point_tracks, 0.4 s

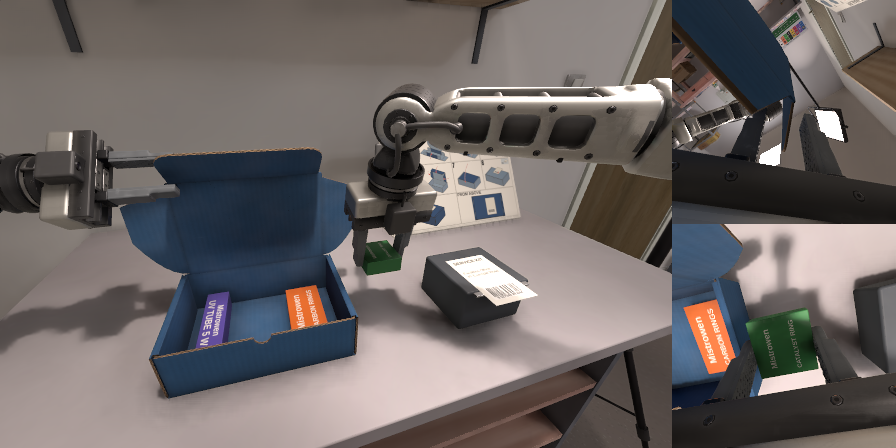R 67 47 431, -5 79 62, 97 -12 23, 55. L -222 -64 360, 97 -11 23, -17 -96 23, 35. Base. Camera 349, 0 -90 -44
0: (390.8, 186.6, 0.357)
1: (354.7, 256.4, 0.422)
2: (399.1, 249.6, 0.439)
10: (56.7, 181.1, 0.333)
11: (165.7, 155.3, 0.367)
12: (166.7, 193.6, 0.354)
base: (0.000, 0.000, 0.000)

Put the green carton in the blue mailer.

0: (331.1, 190.5, 0.341)
1: (304.8, 262.1, 0.407)
2: (349.9, 255.3, 0.423)
10: (-17.4, 169.5, 0.310)
11: (113.7, 154.7, 0.357)
12: (108.1, 192.9, 0.340)
